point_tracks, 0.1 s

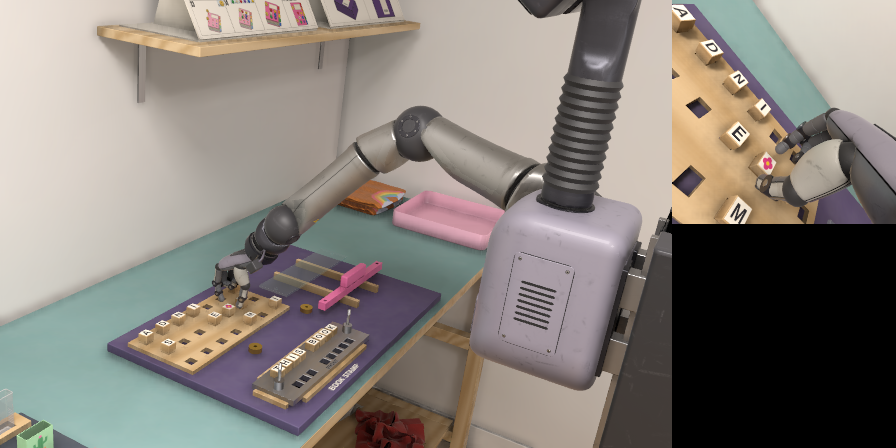R -201 143 1427, -10 93 36, -87 -26 42, 16, tips 12 19 104, 13 59 105, 6 36 62, -8 34 55. Base. Camera 726, 11 -93 -36
0: (232.9, 240.3, 1.384)
1: (237.0, 301.4, 1.419)
2: (221.6, 295.7, 1.434)
3: (0.012, 0.019, 0.104)
4: (0.013, 0.059, 0.105)
5: (0.006, 0.036, 0.062)
6: (-0.008, 0.034, 0.055)
base: (0.000, 0.000, 0.000)

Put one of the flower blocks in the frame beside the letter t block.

0: (231.8, 240.8, 1.385)
1: (235.7, 301.8, 1.420)
2: (220.3, 296.0, 1.436)
3: (0.013, 0.020, 0.104)
